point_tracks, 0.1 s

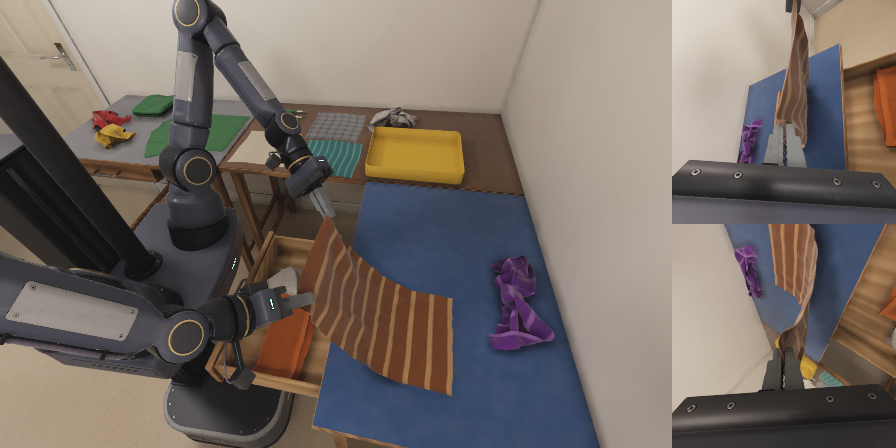R -57 138 581, 70 -2 72, -65 41 64, 2. L -18 -23 725, 48 88 -8, -65 41 63, 2. Base. Camera 1589, -5 -69 -72
0: (244.8, 313.8, 0.495)
1: (307.5, 297.2, 0.574)
2: (300.6, 300.3, 0.588)
10: (302.5, 167.6, 0.734)
11: (324.1, 215.0, 0.732)
12: (330.2, 210.9, 0.718)
base: (0.000, 0.000, 0.000)

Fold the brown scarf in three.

0: (236.4, 314.7, 0.504)
1: (298.9, 298.3, 0.583)
2: (292.8, 301.1, 0.596)
10: (296.1, 170.0, 0.744)
11: (317.1, 217.1, 0.742)
12: (323.5, 212.6, 0.726)
